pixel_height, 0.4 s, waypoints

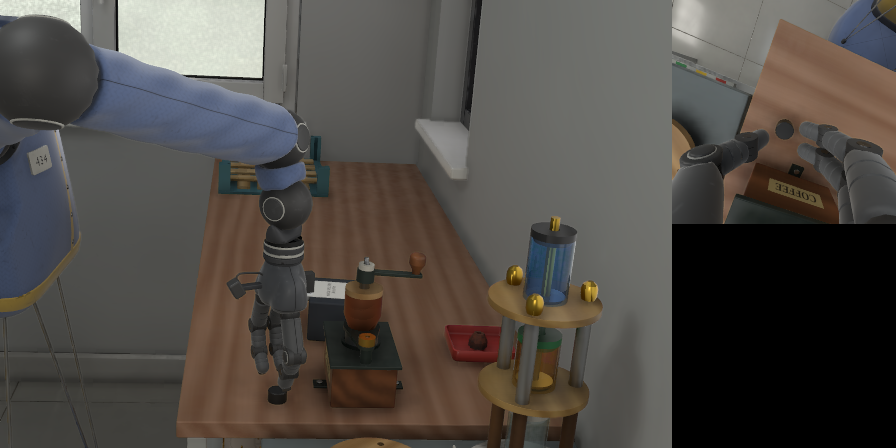R -49 682 1352, 0 100 0, -39 0 92, 38, tips 0 -31 176, 15 29 178, -15 29 178. Base. Camera 737, 2 31 95, 100 -6 0

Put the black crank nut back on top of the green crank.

R277386024500500500499t500500500i500500500m500501500 B500500500
